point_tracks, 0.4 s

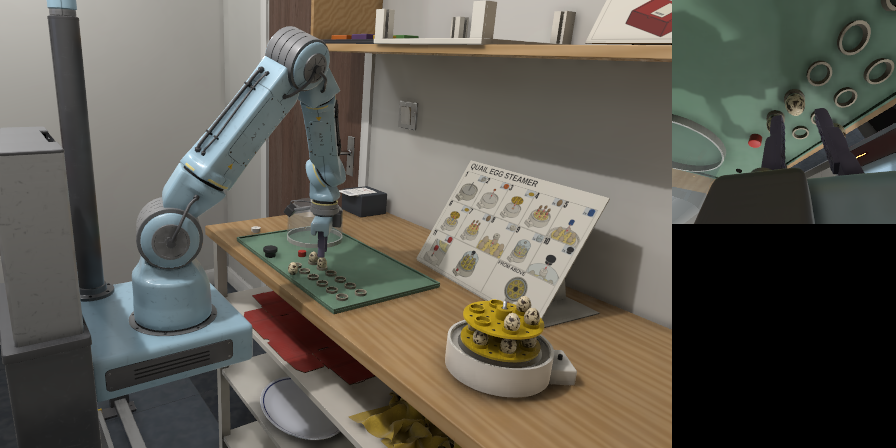R -31 58 1341, -4 95 30, -12 29 -95, 32. Base. Camera 514, 4 -95 -30
0: (324.0, 199.7, 1.305)
1: (323.9, 242.9, 1.365)
2: (320.9, 249.8, 1.316)
base: (0.000, 0.000, 0.000)

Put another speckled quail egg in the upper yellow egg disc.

0: (323.6, 210.3, 1.313)
1: (323.5, 252.8, 1.373)
2: (320.5, 260.0, 1.324)
